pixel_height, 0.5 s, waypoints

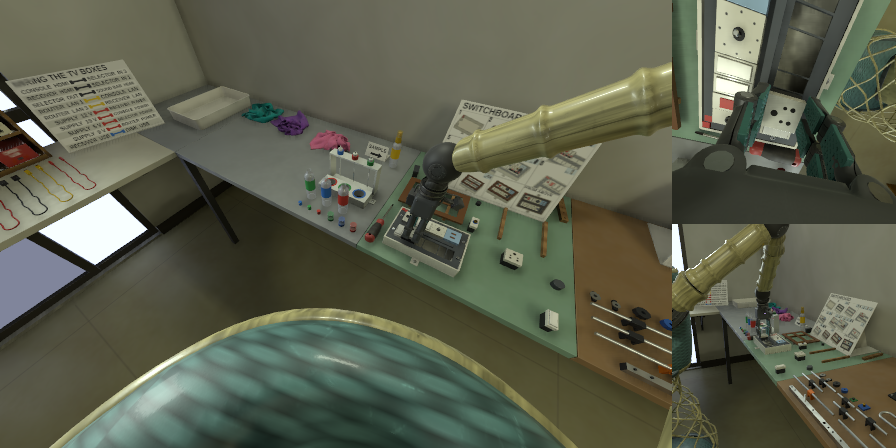R 235 527 410, -1 100 -2, -54 -2 -84, 44. Base. Camera 602, 0 77 63, 100 0 0

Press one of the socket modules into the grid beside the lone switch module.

R413230067500500500490 B500500500
